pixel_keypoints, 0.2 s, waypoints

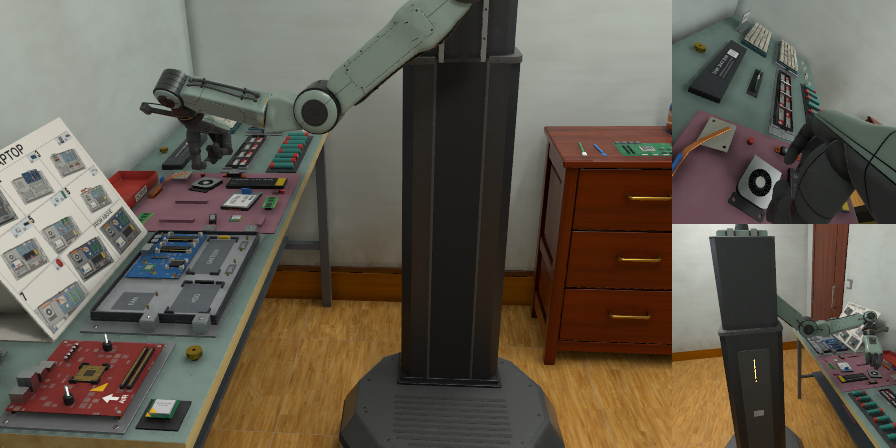R -320 -145 1708, 4 91 41, 44 -39 81, 13, tips 22 33 129, 23 79 131, 8 52 90, -13 48 80. Base. Camera 618, -4 -91 -41

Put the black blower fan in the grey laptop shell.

R367348501368420499377413503t500495500i499505500m500500500r500500500 B500500500
